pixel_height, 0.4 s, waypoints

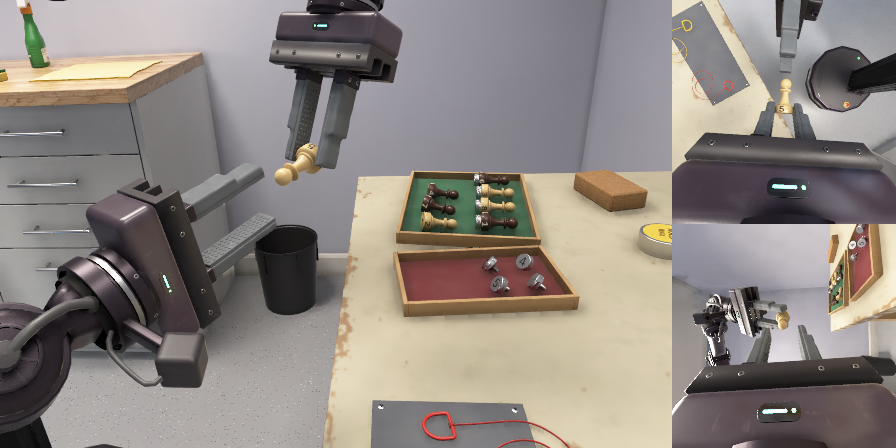R -78 170 411, 62 -16 77, 10 99 12, 38. L -30 150 475, -26 90 -34, -79 0 62, 26. Camera 350, -2 43 90, 100 5 0

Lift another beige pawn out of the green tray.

R302163192500499500500 L311151200500500500474
